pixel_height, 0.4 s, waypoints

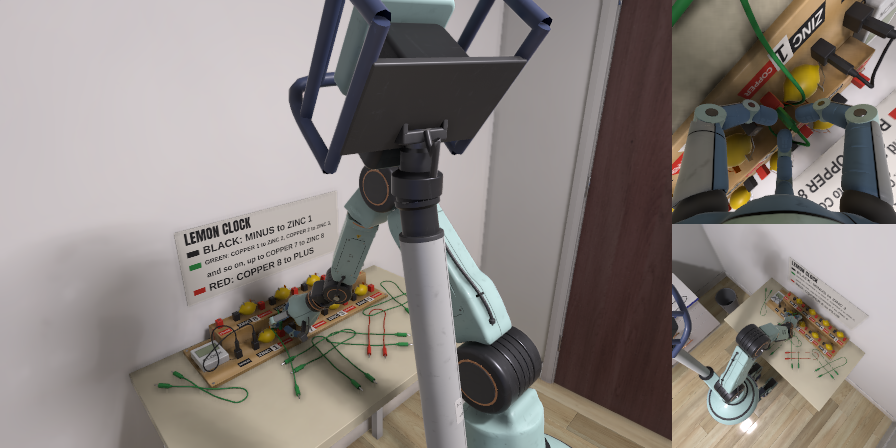R -185 650 970, -68 66 31, -61 -75 26, 25, tips 0 -17 129, 18 12 132, -19 12 132. Base. Camera 697, -1 34 94, 100 4 0

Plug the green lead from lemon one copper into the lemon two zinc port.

R283322059500500500503t500495503i501499501m500499501 B500500500
